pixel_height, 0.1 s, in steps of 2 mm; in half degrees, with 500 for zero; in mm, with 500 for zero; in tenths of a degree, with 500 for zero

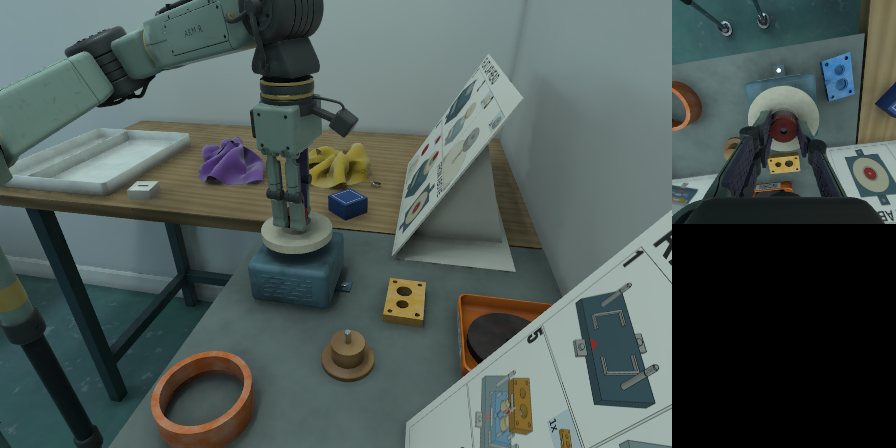R -59 259 496, 0 100 0, 36 0 93, 31. Base. Camera 1185, -1 50 87, 100 1 0

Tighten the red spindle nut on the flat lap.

R295208463500501500510
